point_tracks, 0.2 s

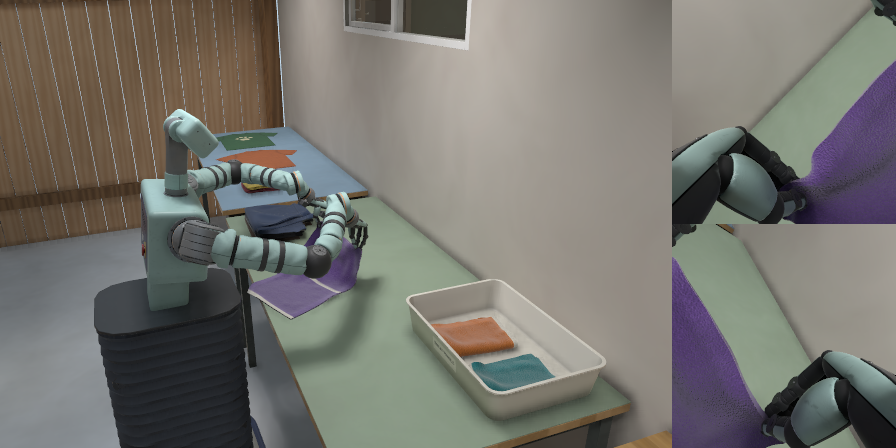R 77 69 1887, 5 91 40, 70 -32 63, 0, tips 12 24 104, 17 35 103, 3 39 106. L -45 1 2045, 5 91 40, -90 22 -38, 0, tips 13 -25 104, 18 -38 104, 3 -38 105. Base. Camera 939, -3 -92 -38
0: (356.5, 210.5, 1.839)
1: (355.8, 244.3, 1.880)
2: (359.8, 242.3, 1.893)
3: (0.012, 0.024, 0.104)
4: (0.017, 0.035, 0.103)
5: (0.003, 0.039, 0.106)
10: (320.7, 192.6, 1.997)
11: (320.2, 223.8, 2.041)
12: (325.2, 222.7, 2.049)
13: (0.013, -0.025, 0.104)
14: (0.018, -0.038, 0.104)
15: (0.003, -0.038, 0.105)
base: (0.000, 0.000, 0.000)

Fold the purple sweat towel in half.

0: (356.0, 209.4, 1.834)
1: (355.3, 243.3, 1.875)
2: (359.4, 241.2, 1.888)
3: (0.016, 0.057, 0.090)
4: (0.014, 0.020, 0.093)
5: (0.005, 0.028, 0.099)
10: (320.1, 191.7, 1.993)
11: (319.9, 223.0, 2.038)
12: (324.9, 221.8, 2.045)
13: (0.016, -0.056, 0.090)
14: (0.014, -0.020, 0.093)
15: (0.004, -0.028, 0.099)
